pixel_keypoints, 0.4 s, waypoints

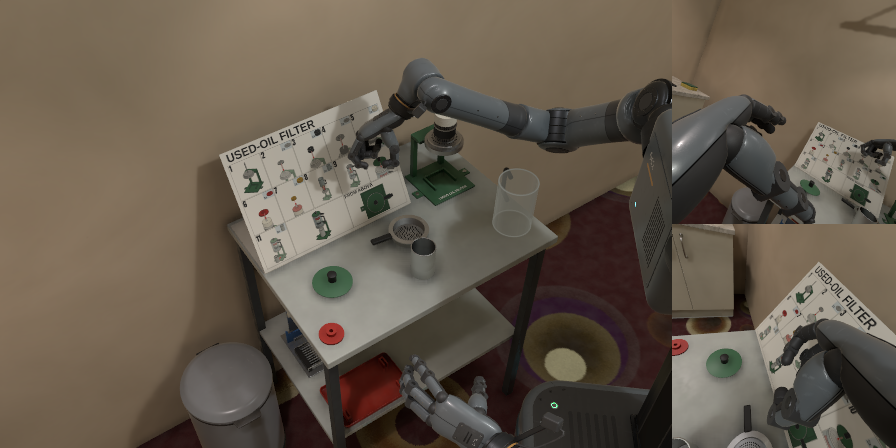R 87 -124 1552, 5 90 43, -99 -2 15, 16, tips 18 24 107, 26 69 108, 6 44 74, -13 41 66. L 179 245 1130, -6 -46 89, 95 26 20, 96, tips 17 13 122, 29 -106 123, 6 -107 125, -18 -107 121. Base. Camera 1978, -6 -70 -71

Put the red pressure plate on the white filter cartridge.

R510428488525503485506505484t500499500i500502501m500500501r500500501 L625803500 B500500500
